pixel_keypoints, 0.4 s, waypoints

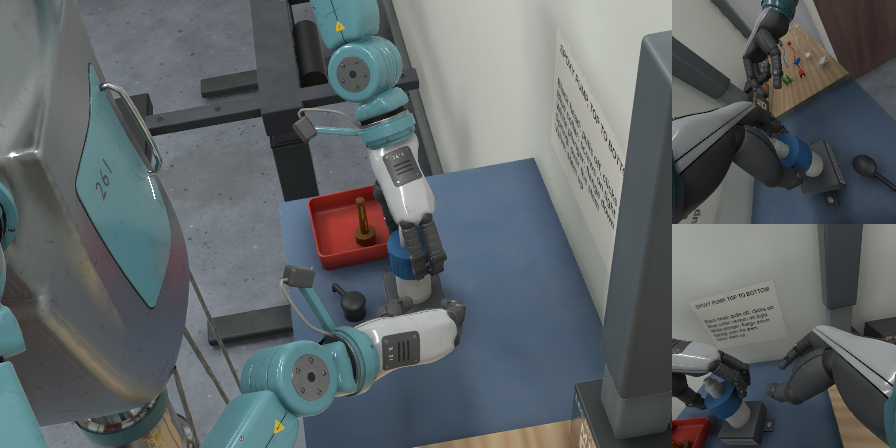R 97 88 988, 19 -21 96, 98 2 -19, 16, tips 16 25 125, 15 68 125, 6 44 74. L 87 29 1102, 13 69 72, -41 -62 67, 58, tips 15 -10 124, 21 -83 125, 4 -83 125. Camera 955, -13 -68 -72

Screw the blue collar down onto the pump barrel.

Rt500500500i500500500m500500500 L565429499545517495602556505t500500500i500500500m500500500
